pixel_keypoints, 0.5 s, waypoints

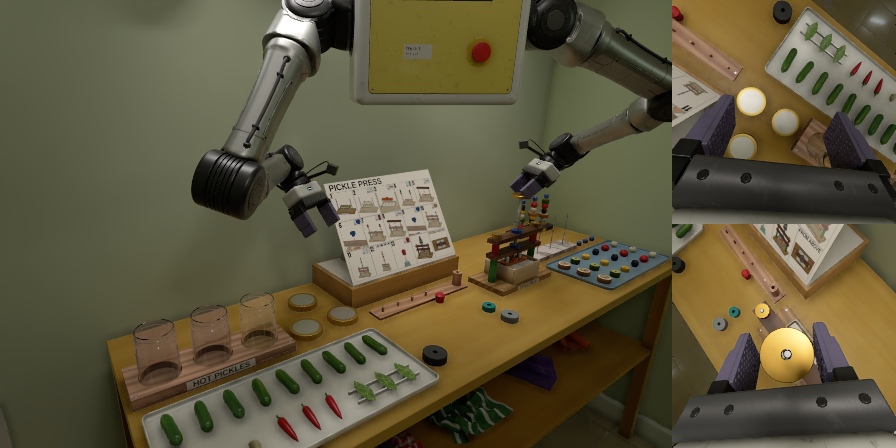R 565 -104 1285, -71 69 16, -8 -30 95, 57. L -36 1 1016, 52 85 -6, -50 25 -83, 94. Base. Camera 594, 0 -95 -31

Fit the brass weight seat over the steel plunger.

R713417505687463509677455502 L459437500 B500500500
